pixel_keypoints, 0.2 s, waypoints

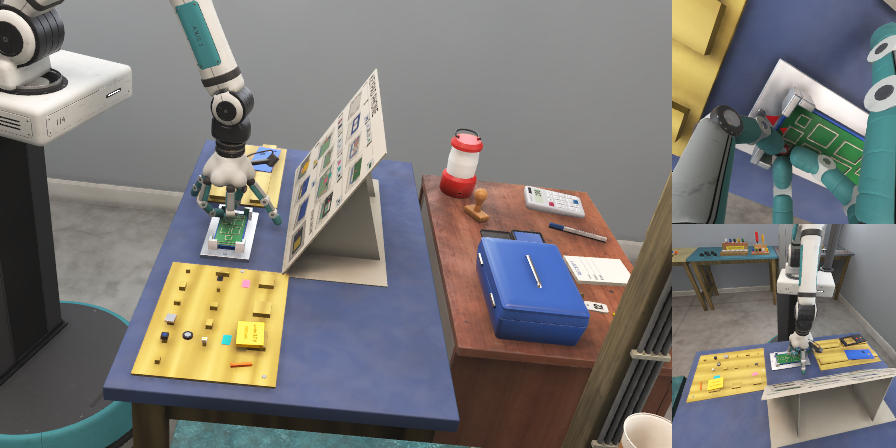R -232 -19 1495, -12 85 51, -40 43 -81, 12, tips 0 -14 132, 104 -34 137, 9 10 133, -9 10 133, -103 -34 137. Base. Camera 786, 12 -85 -51

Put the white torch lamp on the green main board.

R393406491394478489388485493t500500500i501500499m500500500r500500500l499500499 B500500500
